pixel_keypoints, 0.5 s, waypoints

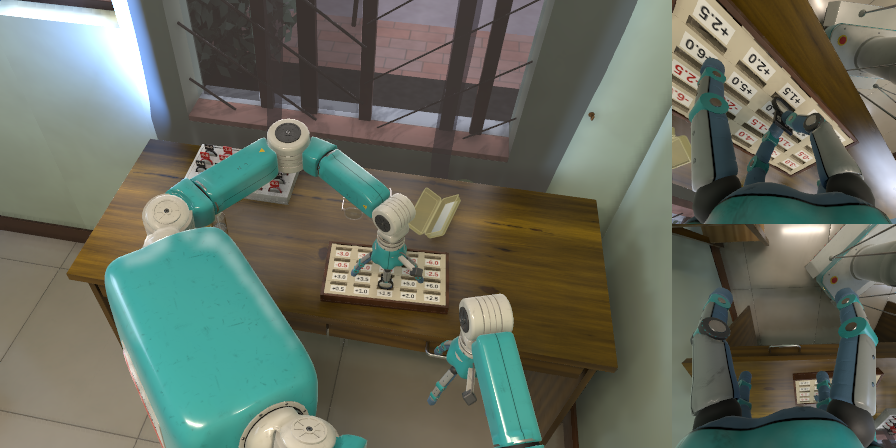R 236 289 1104, 0 67 75, -53 -63 56, 126, tips 0 -73 123, 72 0 123, 0 72 123, -72 0 123. L 118 122 1397, -1 66 75, -13 74 -66, 0, tips 0 6 123, 79 0 121, 0 -7 123, -75 0 122. Base. Camera 1197, 0 -67 -75

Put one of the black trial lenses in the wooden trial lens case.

R637682500i500500500 L552532507t500491495i500500500m500510494r499500500 B500500500
